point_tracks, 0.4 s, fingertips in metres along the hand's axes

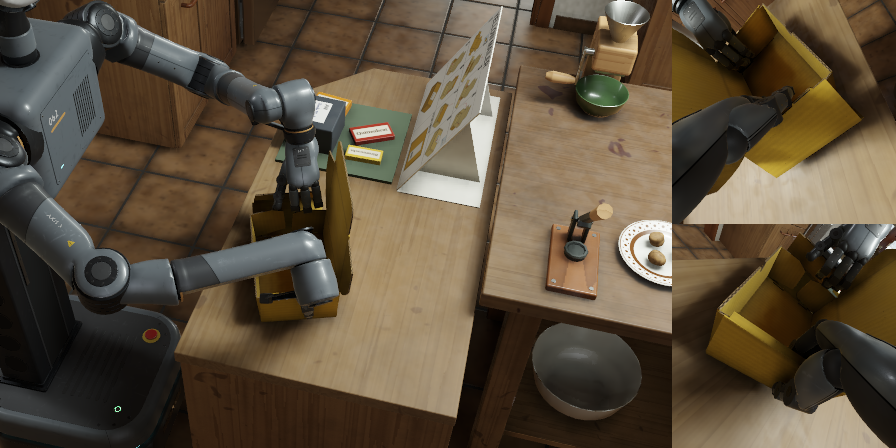R -54 165 1720, 0 70 71, -1 -71 70, 5, tips 16 37 122, 24 57 124, 6 60 124, -14 62 120. L -78 -71 1874, 3 42 91, -14 -90 42, 0, tips 66 -95 80, 27 -80 105, 6 -84 110, -16 -79 106. Base. Camera 2179, 4 -70 -72
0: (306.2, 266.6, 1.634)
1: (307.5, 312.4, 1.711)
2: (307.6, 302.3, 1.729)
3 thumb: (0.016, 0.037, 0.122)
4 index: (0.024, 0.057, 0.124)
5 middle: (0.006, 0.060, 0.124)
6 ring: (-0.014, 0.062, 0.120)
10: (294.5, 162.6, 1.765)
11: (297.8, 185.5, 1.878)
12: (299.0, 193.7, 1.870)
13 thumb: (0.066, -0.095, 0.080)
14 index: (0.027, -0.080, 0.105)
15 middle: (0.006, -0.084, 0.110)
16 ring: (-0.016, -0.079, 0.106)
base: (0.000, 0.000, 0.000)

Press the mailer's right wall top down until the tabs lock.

0: (306.4, 267.1, 1.635)
1: (307.7, 311.8, 1.713)
2: (307.8, 303.9, 1.727)
3 thumb: (0.018, 0.045, 0.120)
4 index: (0.025, 0.054, 0.123)
5 middle: (0.006, 0.058, 0.123)
6 ring: (-0.014, 0.060, 0.120)
10: (291.2, 167.4, 1.773)
11: (294.5, 189.6, 1.886)
12: (295.6, 197.8, 1.878)
13 thumb: (0.067, -0.095, 0.079)
15 middle: (0.006, -0.086, 0.111)
